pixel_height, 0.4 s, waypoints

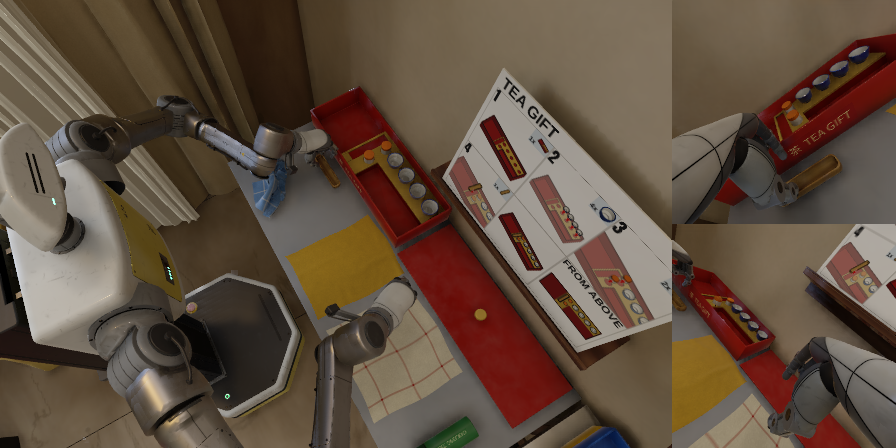R 76 986 227, 11 98 13, 64 -17 75, 35, tips 13 16 134, 16 86 136, 7 47 80, -11 43 71. L -103 1099 685, 10 99 6, -86 12 -49, 22, tips 14 -24 134, 16 -78 136, 7 -47 80, -11 -44 71. Base. Camera 1169, -6 92 39, 100 6 0

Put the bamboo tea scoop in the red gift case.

R393298183500500500501t501500500i500500500m500501499r500500500 L325167020500501500501t500500500i500500500m500500500r500500500 B500500500
